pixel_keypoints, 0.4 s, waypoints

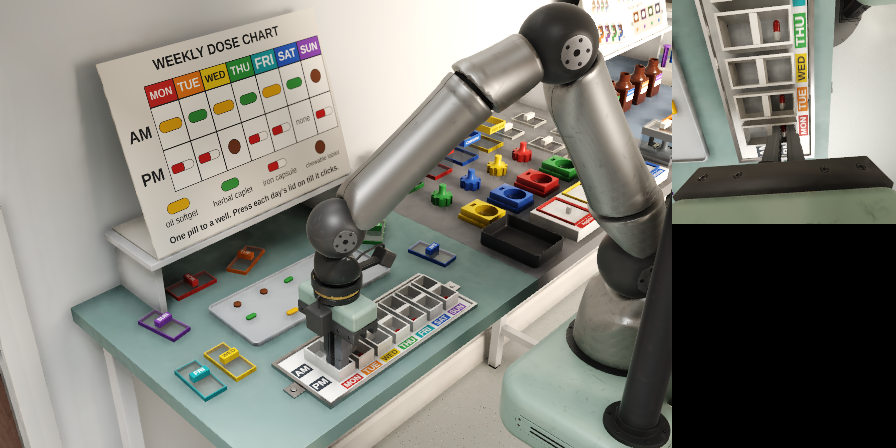R 2 198 1124, 1 86 51, 70 36 -62, 7. Base. Camera 1616, -1 -86 -51

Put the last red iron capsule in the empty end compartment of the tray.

R500601501493695502508710499
